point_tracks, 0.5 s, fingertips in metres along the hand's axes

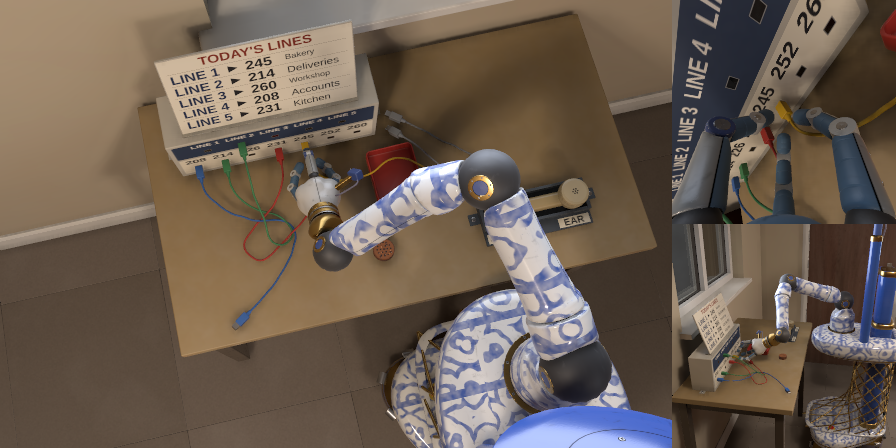R -55 -126 1524, -20 -70 69, 12 68 72, 27, tips 0 -21 146, 18 10 147, -19 11 146. Base. Camera 1510, -1 -25 -97
0: (318.9, 201.0, 1.441)
1: (306.4, 152.5, 1.507)
2: (309.7, 169.4, 1.541)
3 thumb: (0.000, -0.021, 0.146)
4 index: (0.018, 0.010, 0.147)
5 middle: (-0.019, 0.011, 0.146)
base: (0.000, 0.000, 0.000)

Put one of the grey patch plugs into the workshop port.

0: (352.9, 201.3, 1.368)
1: (328.4, 154.0, 1.433)
2: (333.6, 171.5, 1.467)
3 thumb: (0.000, -0.022, 0.146)
4 index: (0.018, 0.011, 0.147)
5 middle: (-0.019, 0.010, 0.146)
